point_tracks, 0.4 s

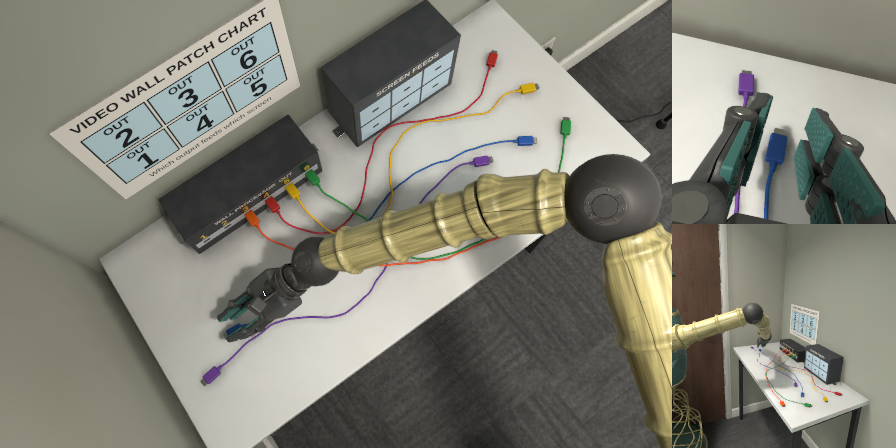R -192 193 1131, -68 55 48, -46 -83 31, 32. Base. Camera 1185, -8 -32 -94
0: (275.3, 291.8, 1.073)
1: (241.7, 334.5, 1.123)
2: (230.7, 310.7, 1.139)
base: (0.000, 0.000, 0.000)

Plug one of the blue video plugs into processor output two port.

0: (279.4, 292.5, 1.110)
1: (242.7, 334.1, 1.150)
2: (232.7, 313.2, 1.164)
